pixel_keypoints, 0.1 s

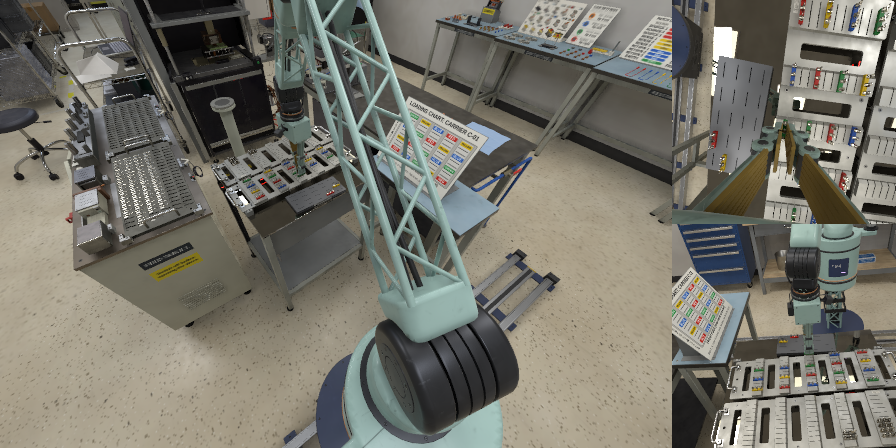R -158 -245 1116, 1 64 77, -61 -60 51, 6. Camera 795, 0 -64 -77

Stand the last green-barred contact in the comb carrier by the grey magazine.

R460382502464418506463416500
